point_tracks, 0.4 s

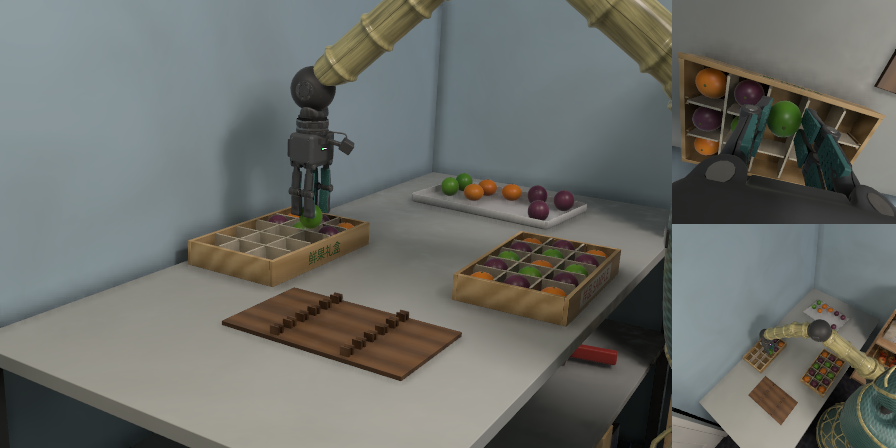R -50 -38 1672, -3 96 28, -55 22 -81, 41. Base. Camera 1321, 3 -96 -28
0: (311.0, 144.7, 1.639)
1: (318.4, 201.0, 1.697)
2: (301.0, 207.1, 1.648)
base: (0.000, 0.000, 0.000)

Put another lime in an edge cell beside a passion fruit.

0: (310.3, 151.7, 1.643)
1: (317.3, 207.9, 1.699)
2: (300.8, 213.7, 1.653)
